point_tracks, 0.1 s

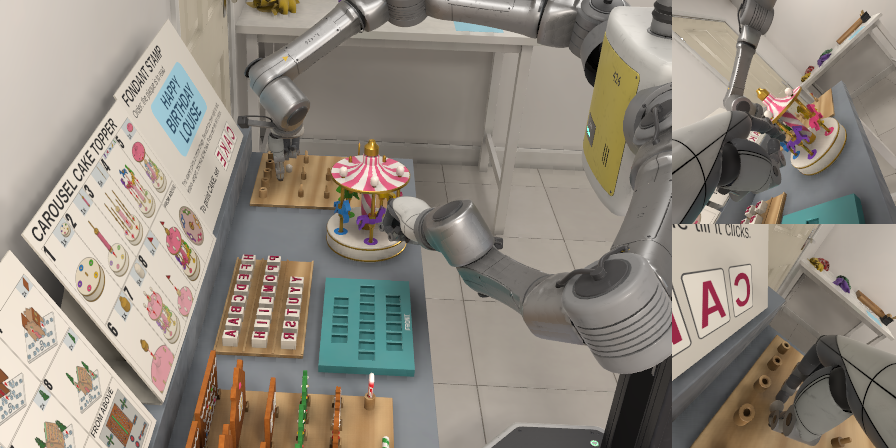R -121 -116 1805, -3 86 52, -2 -52 86, 2, tips 16 36 134, 18 63 136, 7 47 76, -11 44 68. L 104 39 1415, -31 58 75, 24 82 -52, 0, tips 27 -85 102, 31 -119 131, 5 -44 70, -10 -41 63. Base. Camera 1768, 3 -86 -51
0: (279.3, 119.3, 1.742)
1: (279.3, 172.3, 1.795)
2: (279.7, 167.6, 1.814)
3: (0.016, 0.036, 0.134)
4: (0.018, 0.063, 0.136)
5: (0.007, 0.047, 0.076)
6: (-0.011, 0.044, 0.068)
10: (423.1, 204.2, 1.325)
11: (397.3, 250.8, 1.410)
12: (394.0, 241.1, 1.420)
13: (0.027, -0.085, 0.102)
14: (0.031, -0.119, 0.131)
15: (0.005, -0.044, 0.070)
16: (-0.010, -0.041, 0.063)
base: (0.000, 0.000, 0.000)

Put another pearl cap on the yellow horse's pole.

0: (284.2, 111.5, 1.724)
1: (284.5, 165.1, 1.777)
2: (284.3, 160.8, 1.794)
3: (0.017, 0.042, 0.133)
4: (0.018, 0.057, 0.135)
5: (0.007, 0.047, 0.073)
6: (-0.011, 0.044, 0.066)
10: (423.4, 204.2, 1.324)
11: (397.5, 250.8, 1.410)
12: (394.2, 241.0, 1.420)
14: (0.031, -0.118, 0.131)
15: (0.005, -0.043, 0.070)
